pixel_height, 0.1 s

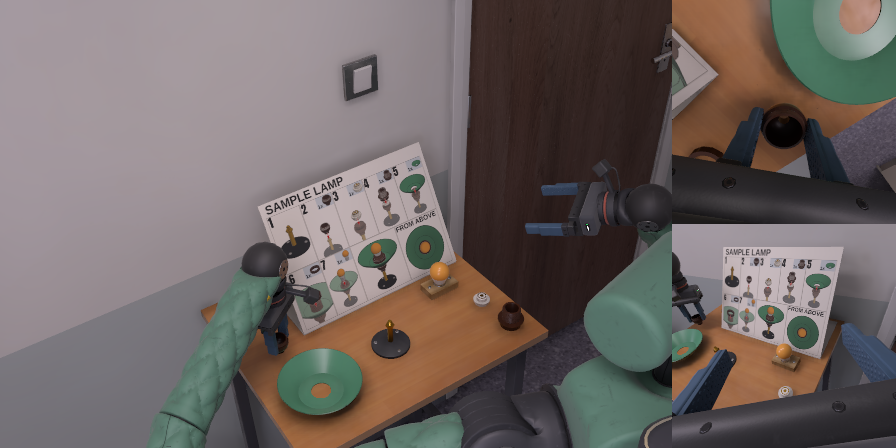R 342 946 1236, -85 29 44, 44 -9 89, 110. L -204 1159 1116, 0 100 0, -36 0 -93, 41. Camera 1220, -4 61 79, 100 7 0

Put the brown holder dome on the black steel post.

R539208274500500500500 L294327090500485500490
